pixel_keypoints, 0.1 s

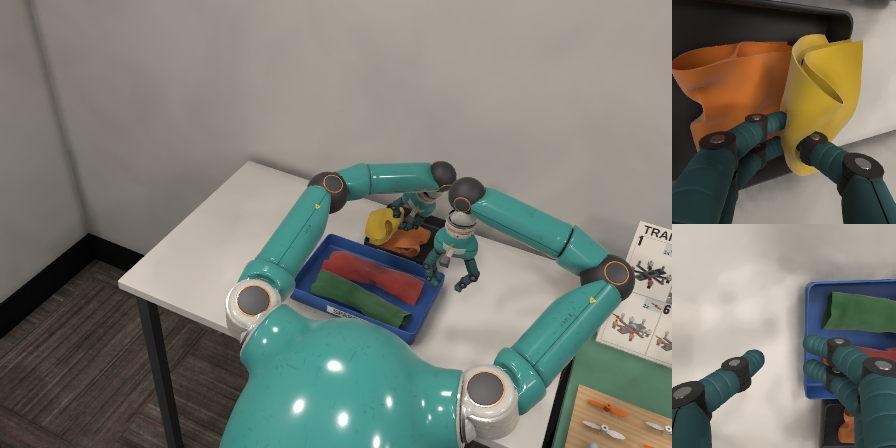R 243 126 1401, -5 77 63, -91 -30 30, 32, tips 0 -25 145, 12 24 147, -12 24 147. L 177 -8 1735, -32 45 83, -82 -58 0, 0, tips 0 11 147, 12 -4 148, -12 -4 147. Base. Camera 1163, 5 -77 -64

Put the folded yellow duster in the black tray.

R619522500620589501600580499t500500500i500500500m500500500 L586464500563492500569498500t500471483i500525486m500522488
